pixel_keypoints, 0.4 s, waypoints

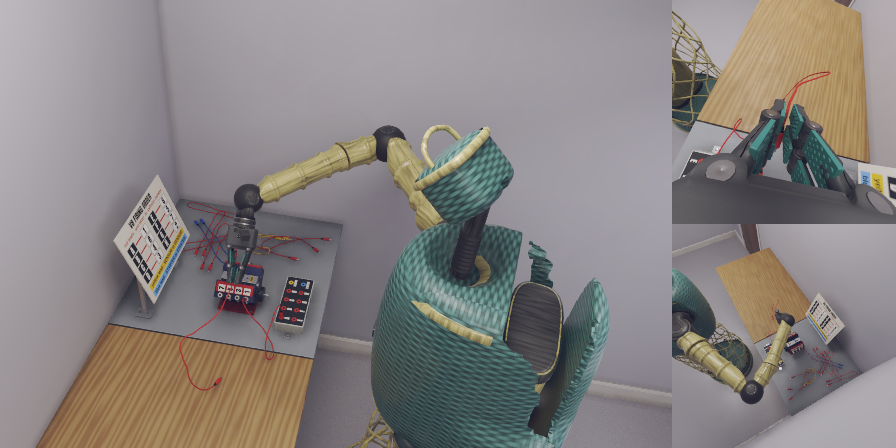R -291 154 1708, -17 99 -3, -98 -17 5, 9. Base. Camera 1534, 8 -76 -65

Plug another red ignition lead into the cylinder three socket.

R405534560401592558395591557 B500500500
